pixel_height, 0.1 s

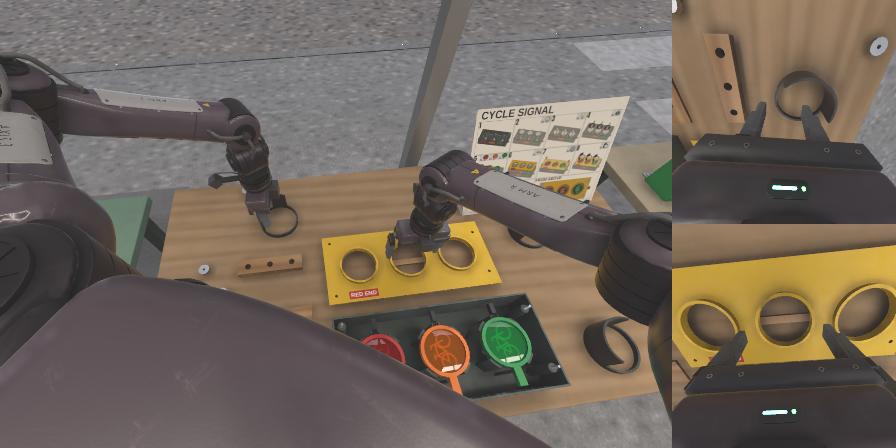R 193 668 337, 0 100 0, 99 0 13, 110. L -181 642 435, 0 100 -1, -6 1 100, 50. Base. Camera 742, 0 85 53, 100 0 0

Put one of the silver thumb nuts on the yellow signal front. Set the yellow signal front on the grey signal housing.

R411250074 L257199096500478500500 B500500500
